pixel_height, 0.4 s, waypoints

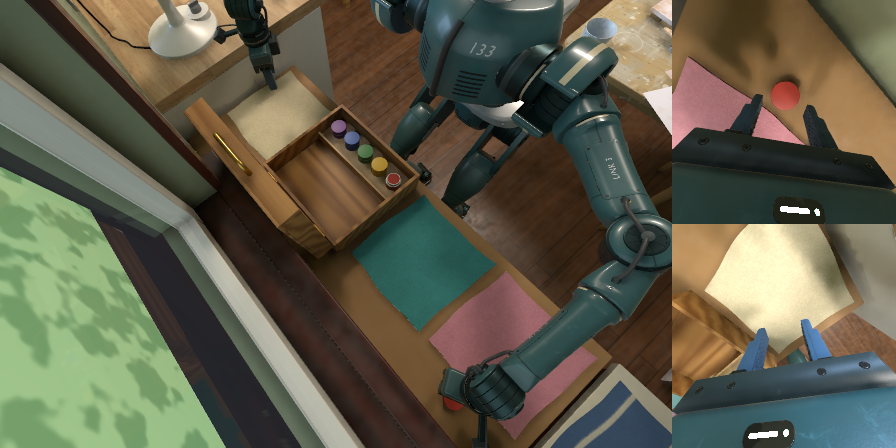R -243 673 673, 0 100 1, -18 -1 98, 47. L 175 792 -98, -6 99 -16, -92 1 39, 58. Base. Camera 829, -10 93 34, 99 10 0

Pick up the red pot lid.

R270076156 L454398016 B500500500
